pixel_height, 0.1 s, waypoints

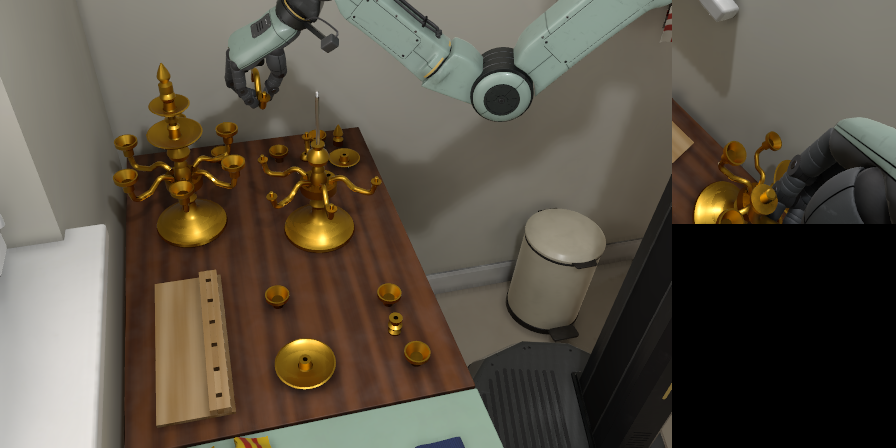R -137 630 1032, -3 97 25, -98 2 -19, 6, tips 19 43 148, 31 68 150, 8 69 150, -13 52 67. Base. Camera 1009, 0 68 74, 100 0 0

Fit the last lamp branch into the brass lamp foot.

R263095362504491502494t502523491i497488495m499489494r500500500 B500500500
